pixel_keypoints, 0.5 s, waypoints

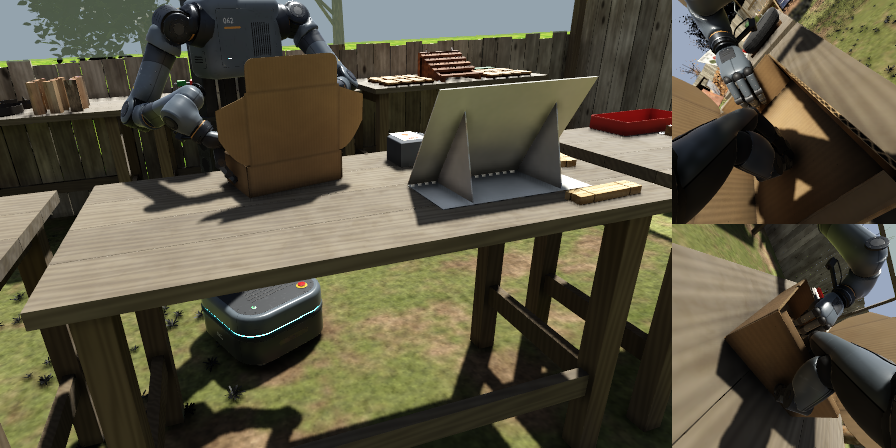R -264 -127 1254, 30 95 6, 85 -30 44, 12, tips 16 35 120, 25 64 123, 6 65 123, -14 66 121. L -107 -157 1347, 10 96 26, 87 -22 45, 0, tips 15 -42 123, 24 -50 123, 6 -50 124, -13 -52 120. Base. Camera 1249, -4 -92 -39

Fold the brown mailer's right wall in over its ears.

R390368500400432502406430498t502518495i499485496m500492498r500494500 L459361504468423505462424505t502498500i500499501m500500499r500499501
